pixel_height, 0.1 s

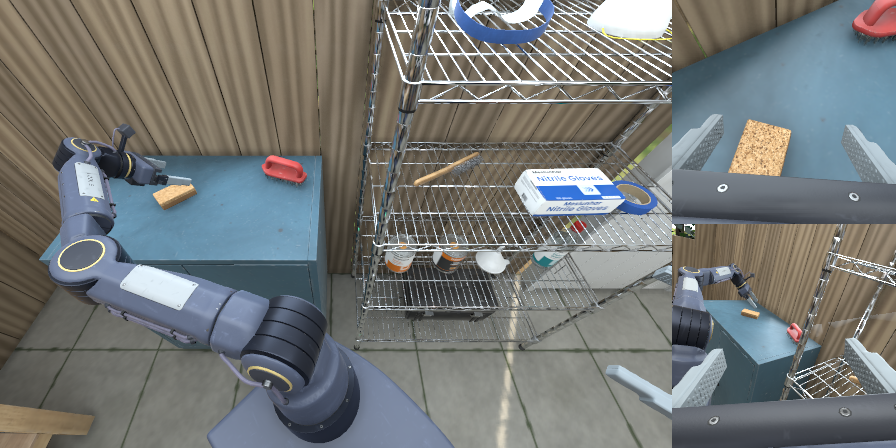R 316 281 95, -74 7 67, 62 -33 72, 110. L -475 543 625, 40 70 59, 81 4 -59, 110. Camera 647, 0 78 62, 100 0 0

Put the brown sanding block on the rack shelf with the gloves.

R651325366500500500500 L163179089500496499500
